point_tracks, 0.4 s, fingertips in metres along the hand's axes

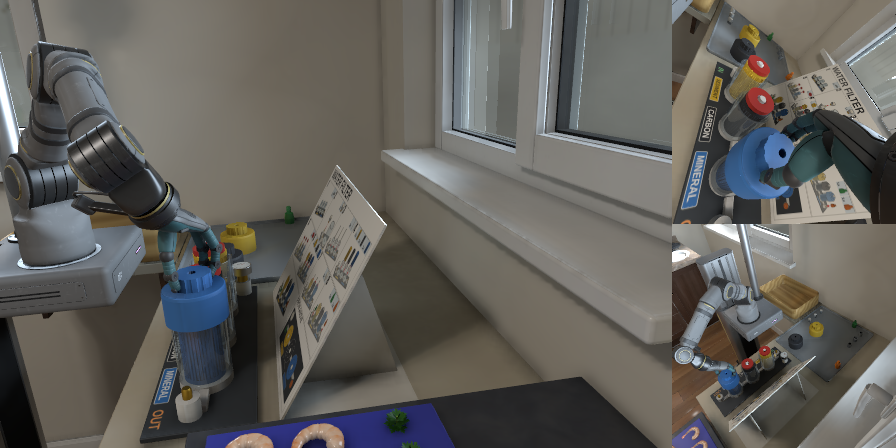R -204 73 710, 6 95 30, 49 -28 82, 46, tips 13 9 105, 18 67 106, 4 67 106. Base. Camera 449, -5 -95 -29
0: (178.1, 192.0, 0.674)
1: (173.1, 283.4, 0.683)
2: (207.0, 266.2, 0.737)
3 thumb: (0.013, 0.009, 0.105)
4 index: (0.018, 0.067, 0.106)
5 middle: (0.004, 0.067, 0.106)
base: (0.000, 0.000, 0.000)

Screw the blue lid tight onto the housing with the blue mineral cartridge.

0: (179.6, 192.0, 0.675)
1: (174.0, 275.4, 0.710)
2: (209.9, 273.4, 0.711)
3 thumb: (0.015, 0.038, 0.098)
4 index: (0.017, 0.048, 0.102)
5 middle: (0.004, 0.057, 0.103)
